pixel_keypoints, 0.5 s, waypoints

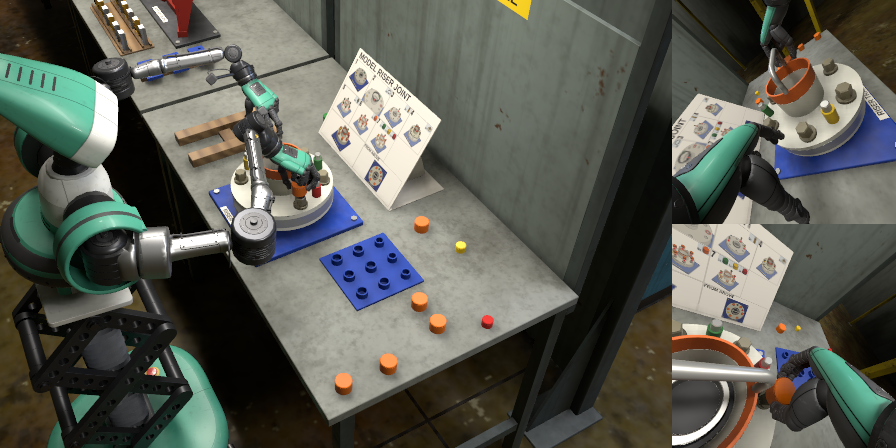R -97 -102 1852, 2 72 69, 100 -1 -1, 32, tips 15 24 124, 23 70 125, 7 72 125, -10 42 56, -22 42 51. L -212 -274 2060, 2 73 68, -74 -44 50, 96, tips 15 12 123, 23 -106 124, 7 -106 125, -10 -40 66, -22 -39 60. Base. Camera 2220, -1 -72 -70

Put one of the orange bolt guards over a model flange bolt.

R460390504456444503470444504t502516496i499493499m500491497r500500500l500500500 L421303500t501500500i500500500m500500500r500500500l500500500
